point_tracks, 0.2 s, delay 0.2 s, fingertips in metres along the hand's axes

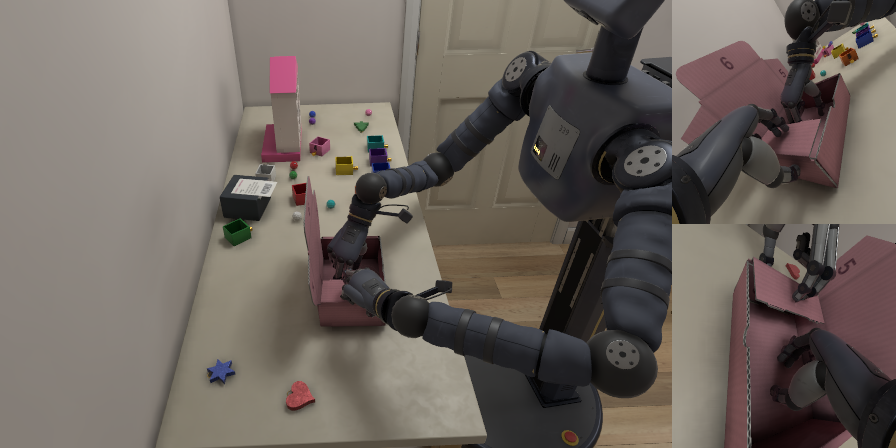R 34 128 1186, -4 77 63, -51 53 -68, 35, tips 13 19 123, 23 70 124, 6 68 124, -10 42 56, -22 42 51. L 55 160 1050, -18 46 87, 52 80 -31, 54, tips 15 -13 124, 24 -82 125, 6 -82 125, -10 -41 63, -21 -40 57. Base. Camera 849, -2 -79 -62
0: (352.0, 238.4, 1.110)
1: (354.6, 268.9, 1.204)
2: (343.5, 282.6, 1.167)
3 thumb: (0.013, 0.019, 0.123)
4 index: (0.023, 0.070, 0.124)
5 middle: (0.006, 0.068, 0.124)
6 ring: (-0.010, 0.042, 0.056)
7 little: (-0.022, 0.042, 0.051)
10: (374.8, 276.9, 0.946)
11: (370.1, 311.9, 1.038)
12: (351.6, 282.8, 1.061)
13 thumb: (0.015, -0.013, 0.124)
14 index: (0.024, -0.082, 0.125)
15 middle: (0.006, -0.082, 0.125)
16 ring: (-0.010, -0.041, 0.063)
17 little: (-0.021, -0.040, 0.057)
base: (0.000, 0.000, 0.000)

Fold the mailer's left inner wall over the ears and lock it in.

0: (351.5, 246.1, 1.127)
1: (353.1, 277.1, 1.217)
2: (345.2, 287.2, 1.190)
3 thumb: (0.016, 0.030, 0.122)
4 index: (0.023, 0.068, 0.125)
6 ring: (-0.011, 0.043, 0.056)
7 little: (-0.021, 0.042, 0.051)
10: (366.8, 279.9, 0.956)
11: (363.7, 315.0, 1.045)
12: (355.5, 288.3, 1.074)
13 thumb: (0.015, -0.022, 0.123)
14 index: (0.024, -0.078, 0.125)
15 middle: (0.006, -0.079, 0.125)
16 ring: (-0.010, -0.041, 0.065)
17 little: (-0.021, -0.039, 0.059)
